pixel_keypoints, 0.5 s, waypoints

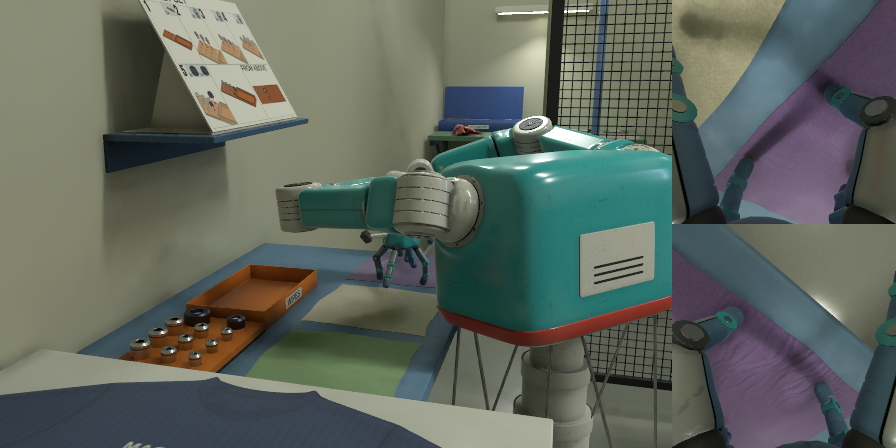R 217 79 1817, 1 98 22, 91 8 -41, 90, tips 0 -52 123, 96 0 108, 0 51 123, -96 0 108. L 151 124 1619, 2 98 22, -90 -8 42, 90, tips 0 51 123, 96 0 109, 0 -52 123, -90 0 114. Base. Camera 488, -1 -98 -22

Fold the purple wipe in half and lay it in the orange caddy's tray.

R582479500567543497597548503t500512499i495500504m500483499r506500505 L564505500548577496580583504t500486500i495500504m500520498r500500500 B500500500
